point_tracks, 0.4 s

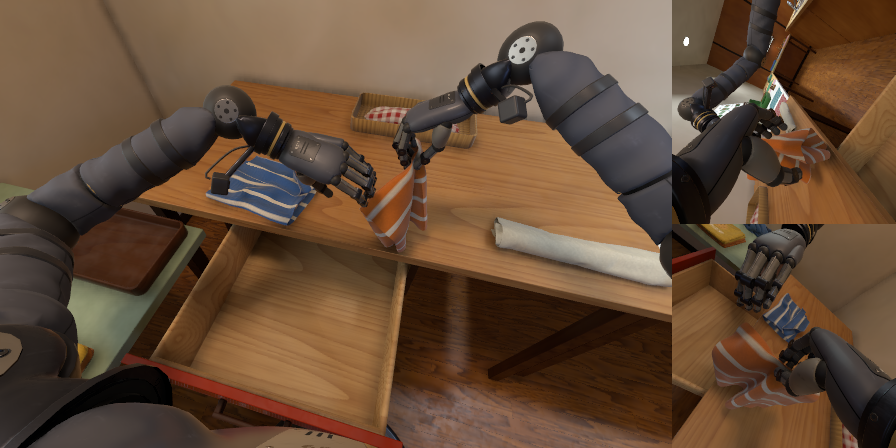R 149 -115 545, -1 62 79, -97 -20 15, 0, tips 18 44 122, 22 60 125, 4 59 125, -12 55 122, -27 56 109. L 16 -51 513, 46 39 80, -80 -20 56, 63, tips 15 -8 125, 21 -86 126, 4 -86 125, -12 -86 121, -27 -89 109. Base. Head 15 52. Camera 1408, 0 -62 -79
0: (431.9, 101.6, 0.451)
1: (419.8, 162.9, 0.544)
2: (409.0, 161.1, 0.547)
3: (0.018, 0.044, 0.122)
4: (0.022, 0.060, 0.125)
5: (0.004, 0.059, 0.125)
6: (-0.012, 0.055, 0.122)
7: (-0.027, 0.056, 0.109)
10: (307.2, 155.3, 0.418)
11: (325.5, 191.0, 0.537)
12: (364.0, 197.7, 0.490)
13: (0.015, -0.008, 0.125)
14: (0.021, -0.086, 0.126)
15: (0.004, -0.086, 0.125)
16: (-0.012, -0.086, 0.121)
17: (-0.027, -0.089, 0.109)
base: (0.000, 0.000, 0.000)
head: (0.261, 0.907)

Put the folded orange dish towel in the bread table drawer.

0: (432.0, 101.4, 0.451)
1: (419.8, 162.9, 0.544)
2: (409.1, 161.0, 0.546)
3: (0.019, 0.063, 0.112)
4: (0.021, 0.045, 0.119)
5: (0.004, 0.052, 0.122)
6: (-0.012, 0.055, 0.121)
7: (-0.027, 0.057, 0.109)
10: (314.1, 154.0, 0.423)
11: (339.3, 187.0, 0.539)
12: (372.8, 200.4, 0.482)
15: (0.004, -0.087, 0.125)
16: (-0.012, -0.087, 0.121)
